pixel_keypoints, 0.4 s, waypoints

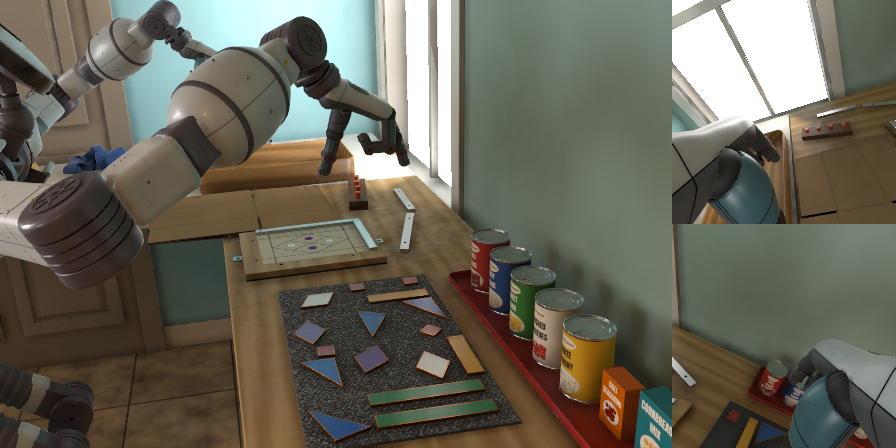R 52 -110 1266, 4 86 51, 99 -12 12, 85, tips 21 -14 152, 21 129 153, 8 54 93. L -315 -337 1933, 12 97 20, -90 19 -38, 83, tips 21 14 152, 22 -125 154, 8 -55 93. Camera 641, -6 -93 -35

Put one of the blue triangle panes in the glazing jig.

R528323491504423492554415491t500509502i500485502m500500500 L377246500367317501400310499t500491501i500510500m500500500
